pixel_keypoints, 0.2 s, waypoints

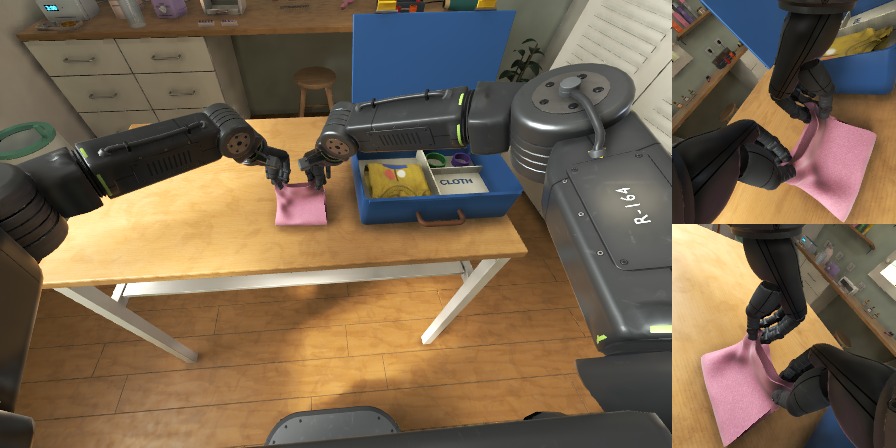R -46 -90 654, 0 70 71, -51 -61 61, 1, tips 13 35 103, 17 48 105, 4 48 105, -10 44 102, -23 46 92. L -128 -92 653, 1 70 71, -41 65 -63, 0, tips 13 -36 104, 18 -47 105, 3 -47 105, -11 -42 102, -23 -43 92. Base. Camera 541, 0 -62 -79

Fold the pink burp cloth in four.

R478372543482442539480438532t501509497i500494498m500499499r500500500l500500500 L438369543443442532449433538t501488496i500507497m500503498r500501500l500501500 B500500500
